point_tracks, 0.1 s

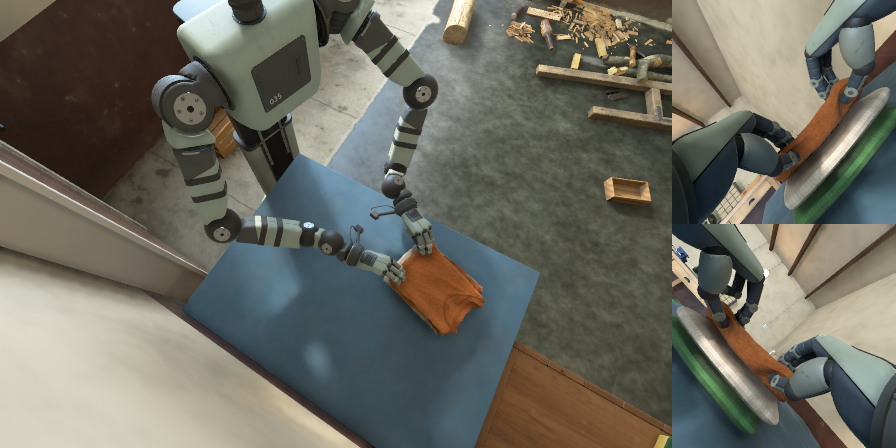R 169 138 855, 71 57 42, 53 -3 -85, 6, tips 14 33 103, 18 50 105, 4 51 105, -10 48 102. L 243 74 878, 36 88 30, -24 -22 95, 5, tips 13 -31 104, 20 -48 105, 5 -49 104, -8 -34 50. Base. Camera 1748, -5 -37 -93
0: (367.9, 250.4, 0.805)
1: (394.1, 273.5, 0.866)
2: (400.6, 274.5, 0.845)
3: (0.014, 0.033, 0.103)
4: (0.018, 0.050, 0.105)
5: (0.004, 0.051, 0.105)
6: (-0.010, 0.048, 0.102)
10: (409.5, 211.1, 0.841)
11: (420.0, 248.2, 0.889)
12: (424.4, 250.9, 0.866)
13: (0.013, -0.031, 0.104)
14: (0.020, -0.048, 0.105)
15: (0.005, -0.049, 0.104)
16: (-0.008, -0.034, 0.050)
base: (0.000, 0.000, 0.000)

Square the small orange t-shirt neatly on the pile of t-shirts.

0: (367.8, 250.4, 0.806)
1: (394.8, 273.6, 0.864)
2: (399.9, 274.4, 0.847)
3: (0.014, 0.042, 0.100)
4: (0.017, 0.043, 0.103)
5: (0.004, 0.049, 0.104)
6: (-0.010, 0.047, 0.102)
10: (409.5, 211.0, 0.841)
11: (420.4, 248.4, 0.887)
12: (424.0, 250.6, 0.868)
13: (0.014, -0.043, 0.100)
14: (0.019, -0.040, 0.102)
15: (0.005, -0.043, 0.102)
16: (-0.008, -0.035, 0.048)
